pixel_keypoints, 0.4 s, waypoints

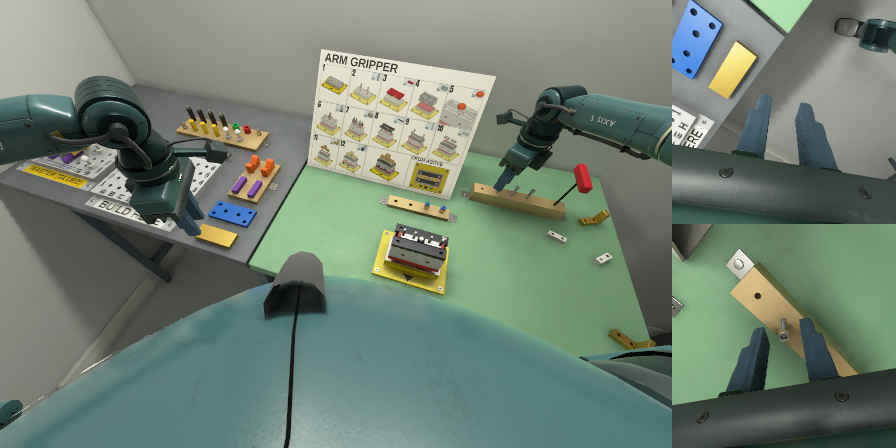R 424 -106 674, 0 58 82, 75 -54 38, 30. L -249 -4 468, 0 57 82, 11 81 -57, 24. Base. Head -6 55. Camera 563, 0 -57 -82

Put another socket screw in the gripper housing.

R693378500663439508667433492 L322421500 B500500500 E500500
